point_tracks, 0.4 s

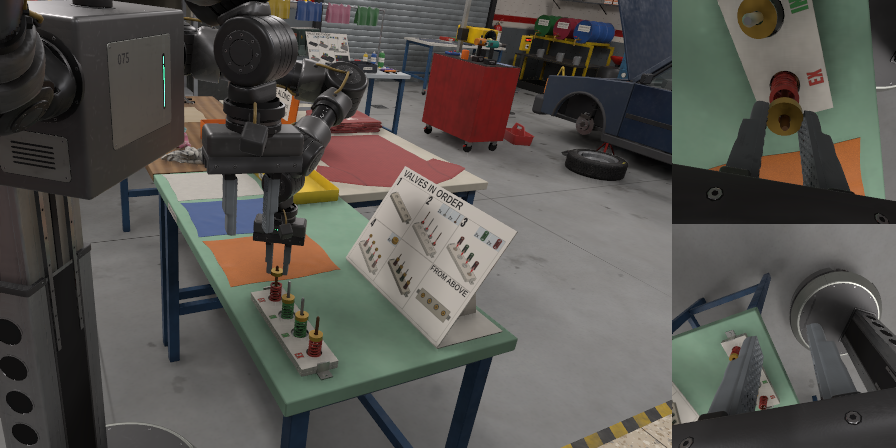R -108 -2 671, -11 91 41, -93 6 -37, 36. L -132 99 1211, -11 91 41, -99 -11 -2, 25. Base. Camera 697, 11 -91 -41
0: (252.6, 127.9, 0.622)
1: (270.2, 220.5, 0.681)
2: (226.0, 223.0, 0.661)
10: (279.9, 218.7, 1.162)
11: (266.6, 266.0, 1.210)
12: (286.5, 268.1, 1.211)
base: (0.000, 0.000, 0.000)

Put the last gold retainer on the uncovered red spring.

10: (279.4, 223.1, 1.167)
11: (271.7, 270.6, 1.215)
12: (280.5, 271.6, 1.216)
